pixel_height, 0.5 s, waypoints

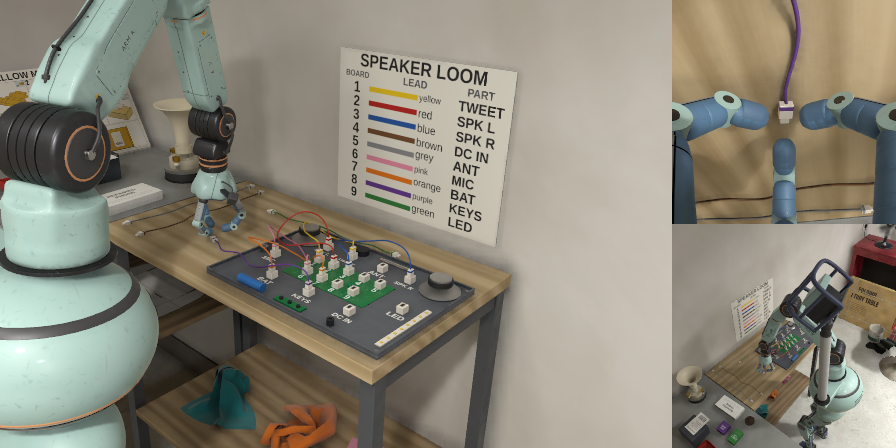R -257 577 1306, -4 100 6, -100 -4 -9, 25, tips 0 -21 133, 18 10 133, -17 10 133. Base. Camera 603, 1 39 92, 100 -2 0

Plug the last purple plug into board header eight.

R214239004500508500499t500499500i500500500m500500499 B500500500
